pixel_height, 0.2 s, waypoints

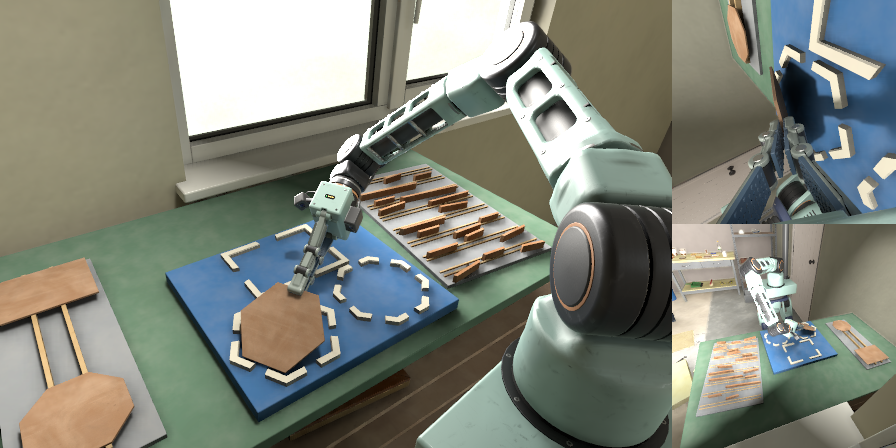R -40 526 608, -36 47 -80, 19 88 43, 3. Base. Camera 620, 2 55 83, 100 -4 0

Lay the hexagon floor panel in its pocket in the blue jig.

R300285093500500500516 B499500500
